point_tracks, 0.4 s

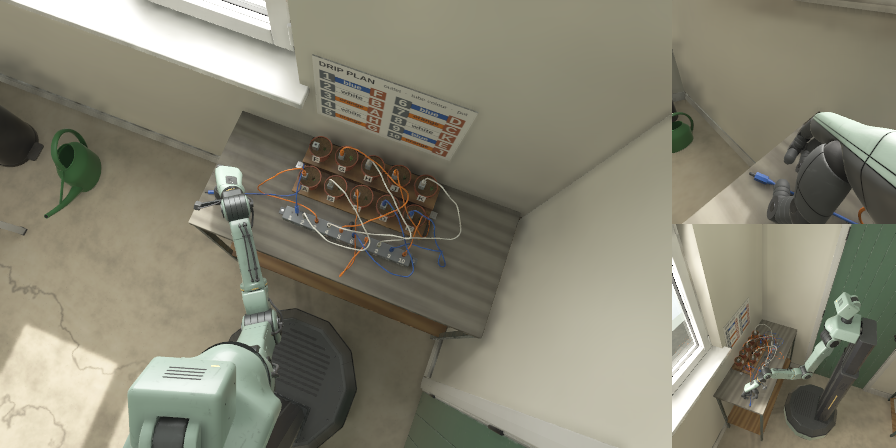R -378 -112 1553, -37 23 90, 0 -97 25, 13, tips 22 34 128, 23 79 130, 8 53 89, -13 48 79. Base. Camera 1519, 0 -24 -97
0: (223.9, 176.4, 1.445)
1: (217.5, 193.1, 1.549)
2: (218.1, 183.3, 1.557)
3: (0.022, 0.034, 0.128)
4: (0.023, 0.079, 0.130)
5: (0.008, 0.053, 0.089)
6: (-0.013, 0.048, 0.079)
base: (0.000, 0.000, 0.000)

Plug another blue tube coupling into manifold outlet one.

0: (221.0, 177.7, 1.455)
1: (214.8, 194.3, 1.559)
2: (215.4, 184.5, 1.567)
6: (-0.013, 0.049, 0.079)
